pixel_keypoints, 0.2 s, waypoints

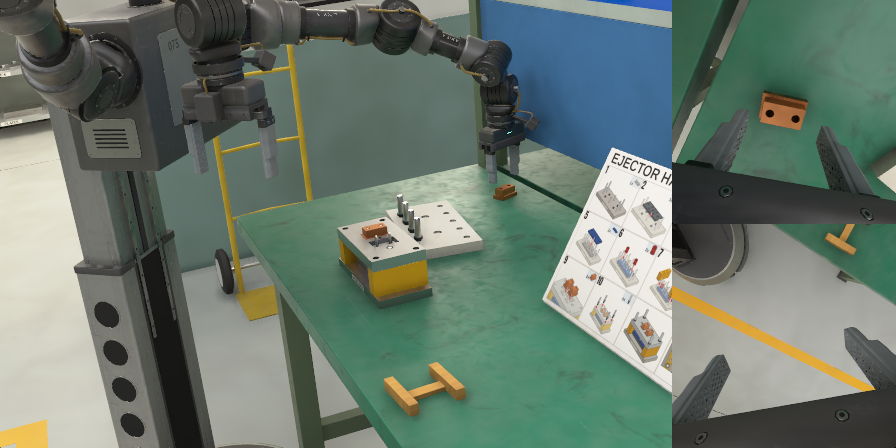R -141 -81 1228, 12 93 36, 87 8 -49, 110. L 405 -121 2113, 12 93 36, -79 31 -54, 66. Base. Camera 1568, -11 -93 -36

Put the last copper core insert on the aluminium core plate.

R385288500 L664363504654442504677427504
